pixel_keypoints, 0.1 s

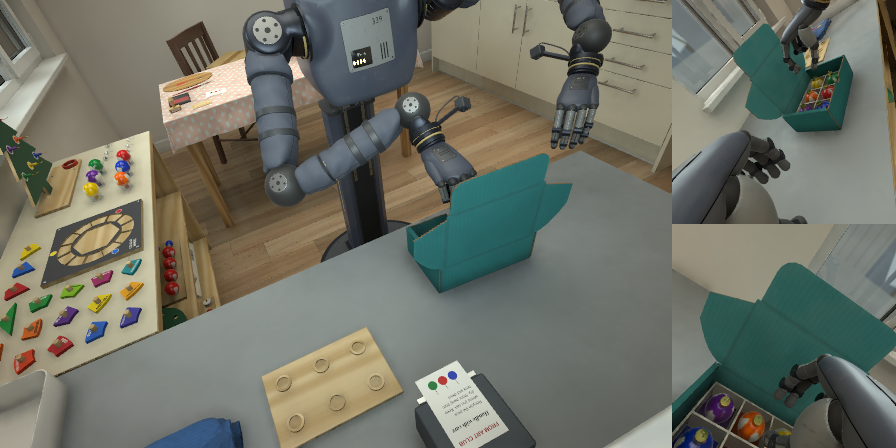R 264 -38 762, 35 82 45, 26 38 -89, 32, tips 15 23 124, 24 70 125, 6 70 125, -10 41 66, -21 39 59. L 514 -198 867, 9 84 54, 50 -50 71, 50, tips 15 -14 124, 22 -80 125, 4 -79 125, -13 -80 121, -28 -82 109. Base. Camera 1410, -17 -74 -65

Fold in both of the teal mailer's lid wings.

R578398469592465481606481473t500501500i500500500m500500500r500500500l500500500 L733290500722363500719379500t500500500i500500500m500500500r500500500
